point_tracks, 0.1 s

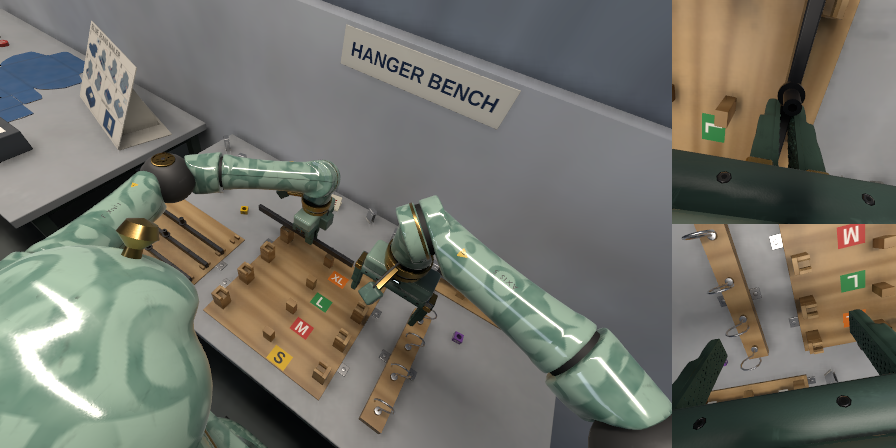R 88 139 559, -14 64 76, -83 -49 26, 110. L -65 36 806, -14 64 76, 53 -59 60, 9. Base. Camera 751, 14 -63 -76
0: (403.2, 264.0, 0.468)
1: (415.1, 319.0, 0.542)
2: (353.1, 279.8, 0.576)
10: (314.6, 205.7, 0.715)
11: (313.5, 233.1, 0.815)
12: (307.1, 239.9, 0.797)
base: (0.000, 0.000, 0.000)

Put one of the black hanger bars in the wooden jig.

0: (403.2, 264.2, 0.468)
1: (415.0, 319.1, 0.542)
2: (353.1, 279.9, 0.576)
10: (335.7, 215.7, 0.713)
11: (331.5, 242.8, 0.811)
12: (327.3, 247.7, 0.799)
